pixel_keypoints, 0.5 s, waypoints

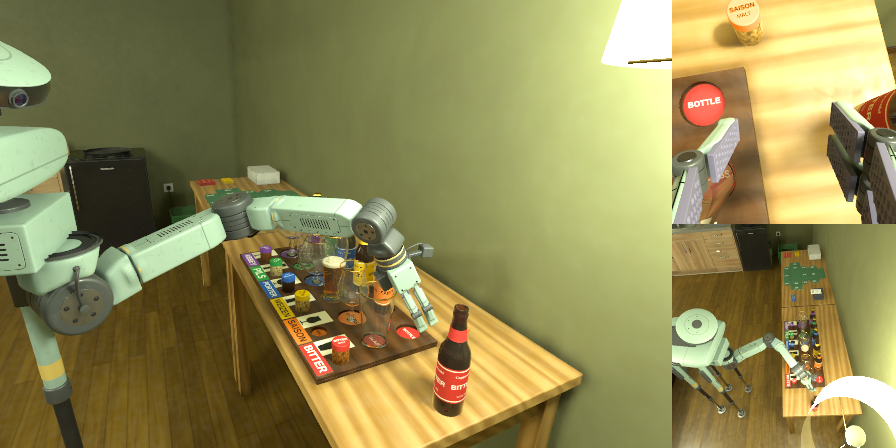R 178 191 844, 43 81 41, 27 32 -91, 67. Base. Camera 602, 2 -95 -33

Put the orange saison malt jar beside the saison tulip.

R607571623618612608635640616 B500500500
